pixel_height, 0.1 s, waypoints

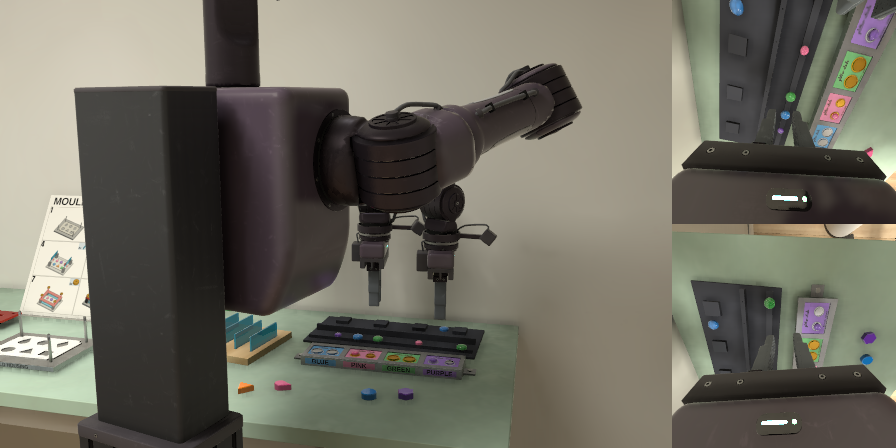R 192 400 1278, 0 100 0, -15 0 -99, 26. L 73 400 1362, 0 100 -1, -16 -1 -99, 23. Base. Camera 497, 0 18 98, 100 1 0

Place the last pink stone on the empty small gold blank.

R439308096500501500500 L375296097501500500500 B500500500
